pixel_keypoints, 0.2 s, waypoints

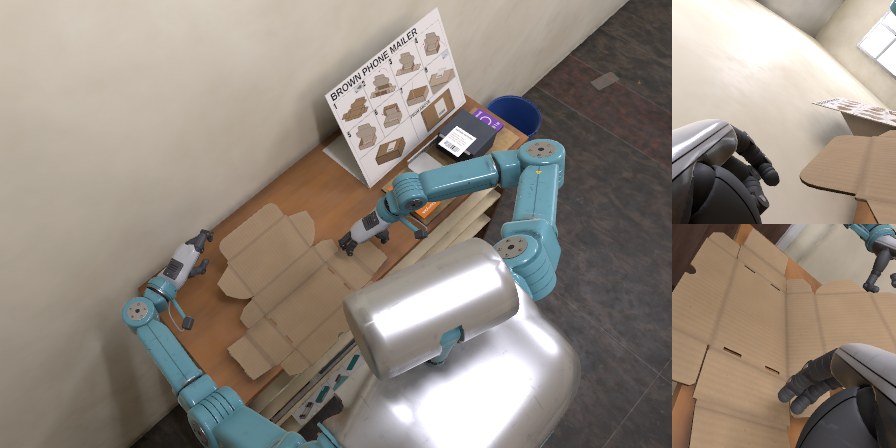R 77 54 1294, 6 42 91, -96 28 -7, 74, tips 15 2 124, 21 92 126, 4 91 125. L -298 59 1222, 38 -26 89, -27 89 37, 30, tips 16 -16 107, 16 -78 108, 6 -44 74. Base. Camera 1223, -6 -47 -88

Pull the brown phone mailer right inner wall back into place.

R528501503544520504514542500t501500500i500501500m500500500 L342560500373547499376524501t500500500i500500500m499500500 B500500500
